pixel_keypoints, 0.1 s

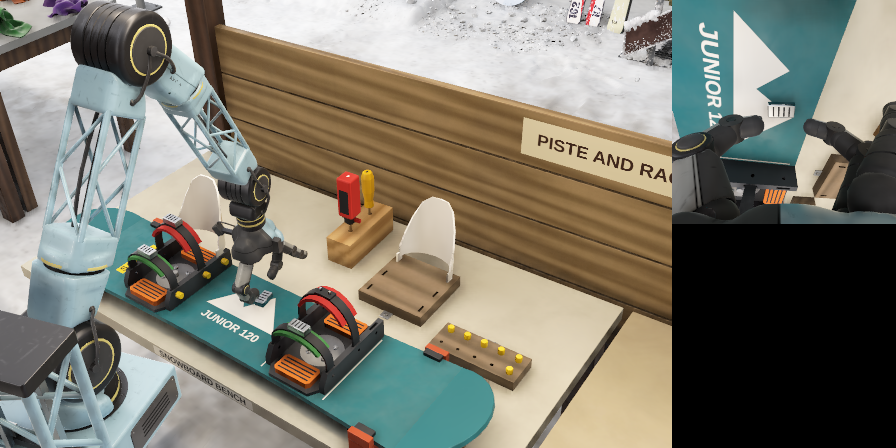R -161 138 1802, 8 79 61, 48 -57 67, 49, tips 0 -37 158, 30 124 157, 0 35 161, -30 121 160. Base. Camera 1239, -6 -81 -58

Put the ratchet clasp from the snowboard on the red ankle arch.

R419530501418608500436577502t500500500i500501500m500500500r500503497 B500500500
